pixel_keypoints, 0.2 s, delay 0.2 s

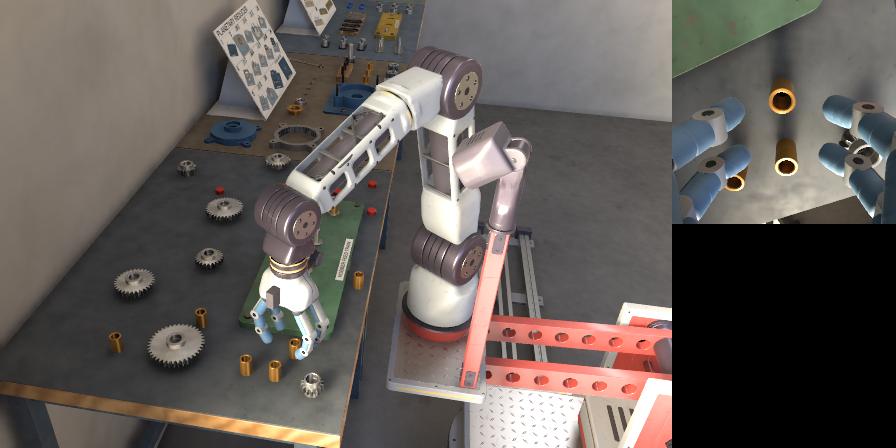R -79 194 1090, -3 83 56, 85 31 -42, 51, tips 18 -33 147, 18 33 147, -18 33 147, -18 -33 147. Base. Camera 826, 3 -83 -55

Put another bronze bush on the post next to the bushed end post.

R452590504438660502469682504t500502500i500498500m500498500r500502500 B500500500
